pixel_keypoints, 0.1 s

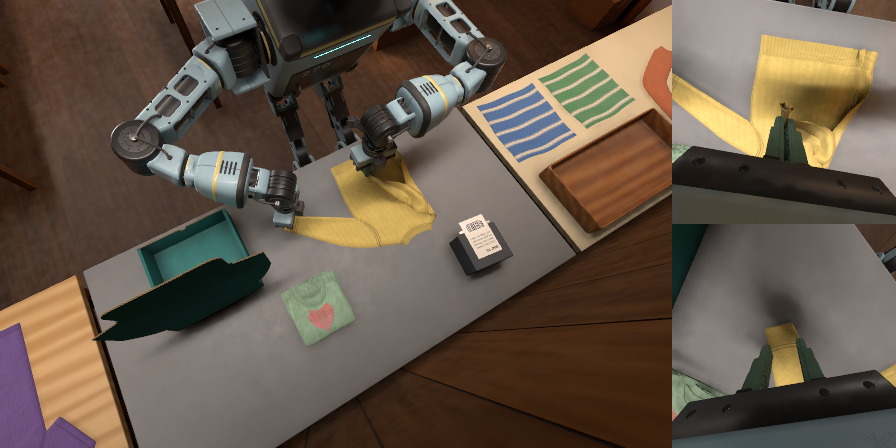R -132 -15 969, -2 33 94, 14 -93 33, 34. L 93 -150 942, -3 35 94, 91 -37 17, 3. Base. Camera 956, 2 -34 -94

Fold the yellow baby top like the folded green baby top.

R449467500 L532391509529424507525427509
